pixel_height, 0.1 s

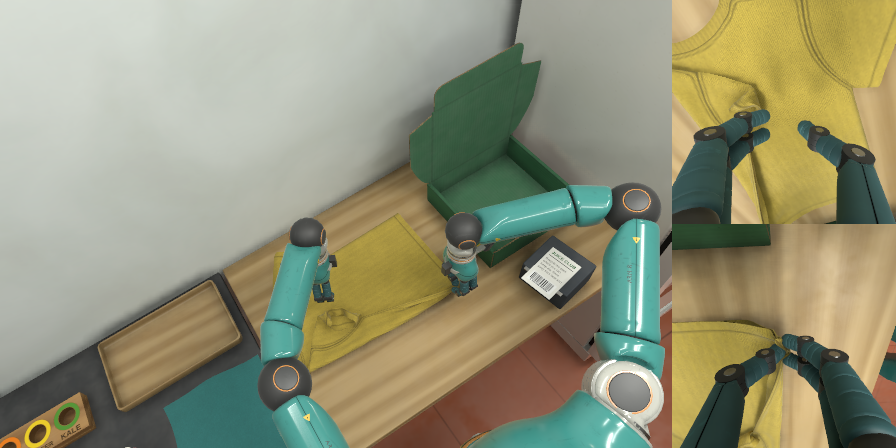R 123 1127 544, 0 100 -1, 52 0 -85, 0, tips 0 -7 146, 12 5 148, -12 5 147. L -187 1109 554, 0 100 1, -2 -1 100, 30, tips 0 24 146, 12 -23 147, -12 -23 147. Base. Camera 1189, -12 83 54, 99 15 0

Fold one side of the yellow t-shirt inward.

R457285058500500500501t500530480i500474485m500475486 L325285080500500500501t500500500i500500500m500500500 B500500500
